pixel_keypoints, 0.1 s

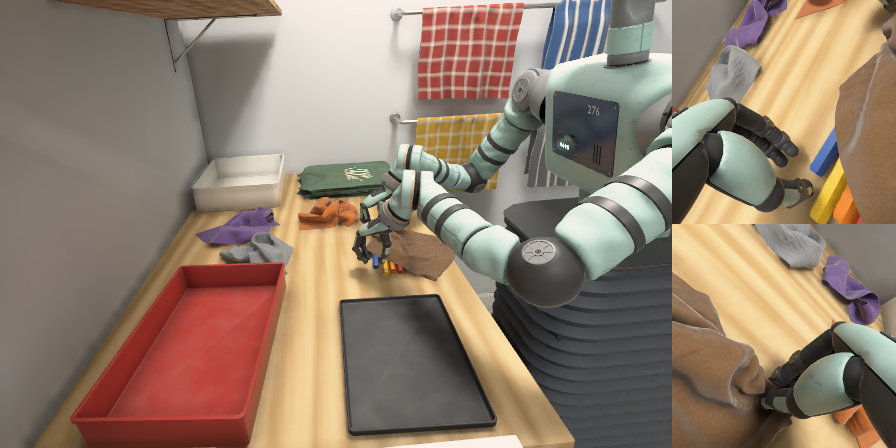R 101 10 1045, 5 92 38, -100 6 1, 0, tips 14 32 106, 18 44 106, 6 44 106. L 85 75 867, 9 88 46, 91 11 -40, 23, tips 12 -22 105, 18 -57 106, 4 -57 106. Base. Camera 1258, -5 -90 -43

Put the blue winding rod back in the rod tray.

R536440500t504536481i497477488m498488493 L534475505547547510526545506t500500500i500500500m500500500 B500500500
